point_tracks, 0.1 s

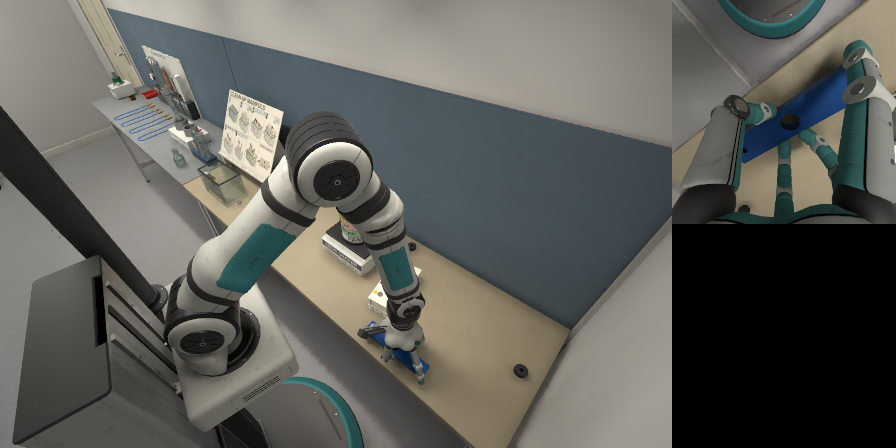R 173 341 872, 9 72 69, 71 -53 46, 39, tips 0 -28 146, 96 -31 142, 15 23 146, -16 23 146, -90 -29 144. Base. Camera 1696, -9 -72 -69
0: (400.6, 325.6, 0.789)
1: (391.3, 355.1, 0.858)
2: (404.8, 339.7, 0.886)
3: (0.000, -0.028, 0.146)
4: (0.096, -0.031, 0.142)
5: (0.015, 0.023, 0.146)
6: (-0.016, 0.023, 0.146)
7: (-0.090, -0.029, 0.144)
base: (0.000, 0.000, 0.000)

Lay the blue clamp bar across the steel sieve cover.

0: (399.8, 311.6, 0.768)
1: (392.1, 341.0, 0.840)
2: (402.6, 329.4, 0.861)
3: (0.000, -0.016, 0.140)
4: (0.091, -0.030, 0.144)
5: (0.013, 0.012, 0.142)
6: (-0.013, 0.012, 0.142)
7: (-0.089, -0.029, 0.145)
